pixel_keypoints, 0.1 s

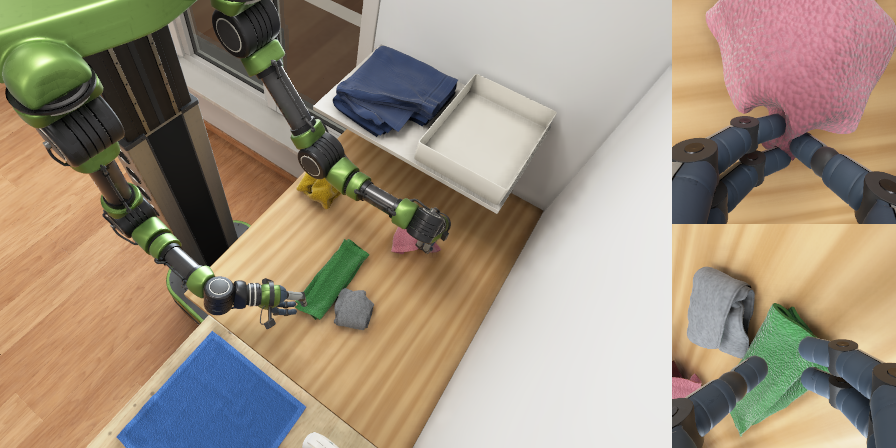R -110 230 1204, 56 35 75, -81 40 43, 21, tips 0 -20 146, 12 18 146, -12 19 146. L 286 66 1321, 2 47 88, 75 -60 30, 0, tips 0 12 145, 12 -7 147, -12 -2 146. Base. Camera 1241, 5 -52 -85

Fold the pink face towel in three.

R432606500465617502456622499t500499500i500500500m500500500 L597501489592525490588531490t500470482i500525487m500522487 B500500500
